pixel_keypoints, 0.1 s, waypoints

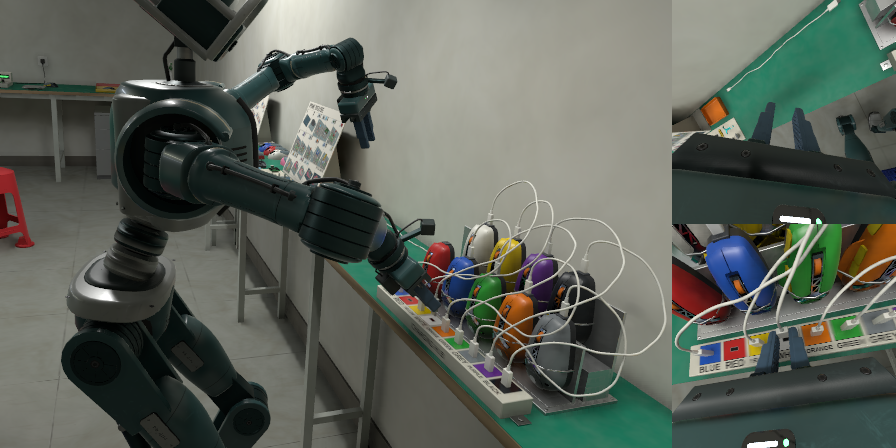R 174 143 1110, 60 66 45, 35 29 -89, 15. L 74 -200 1421, 25 81 53, -40 59 -71, 26. Base. Camera 1307, 7 -96 -28

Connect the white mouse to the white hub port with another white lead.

R555559500589616494594622506 L518304500527381500533367500 B500500500
